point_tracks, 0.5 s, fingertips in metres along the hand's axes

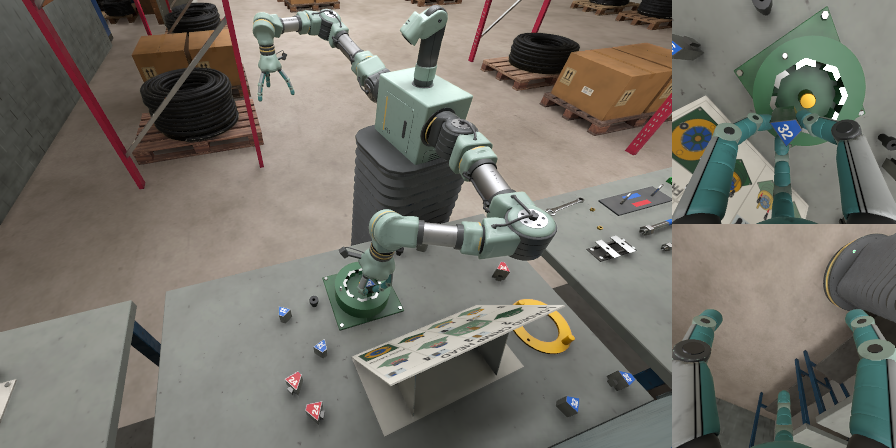R -269 -573 1295, 0 69 73, 42 66 -62, 142, tips 0 -82 147, 71 41 147, -71 41 147. L 93 172 846, -12 68 72, -29 -72 63, 26, tips 0 24 148, 15 -12 148, -15 -12 147. Base. Camera 1702, 0 -69 -73
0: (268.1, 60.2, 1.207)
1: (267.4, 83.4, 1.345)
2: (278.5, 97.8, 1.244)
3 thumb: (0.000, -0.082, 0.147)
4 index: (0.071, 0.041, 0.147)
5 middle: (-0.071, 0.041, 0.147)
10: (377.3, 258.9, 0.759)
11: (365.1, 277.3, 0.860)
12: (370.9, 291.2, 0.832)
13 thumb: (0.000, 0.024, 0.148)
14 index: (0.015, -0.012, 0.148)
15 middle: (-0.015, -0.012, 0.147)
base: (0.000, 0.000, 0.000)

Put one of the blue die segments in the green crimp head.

0: (268.2, 60.2, 1.208)
1: (267.4, 83.4, 1.345)
2: (278.5, 97.7, 1.244)
10: (376.8, 262.2, 0.770)
11: (365.7, 282.1, 0.867)
12: (369.6, 291.5, 0.847)
13 thumb: (0.000, -0.002, 0.135)
14 index: (0.013, 0.005, 0.143)
15 middle: (-0.014, 0.005, 0.143)
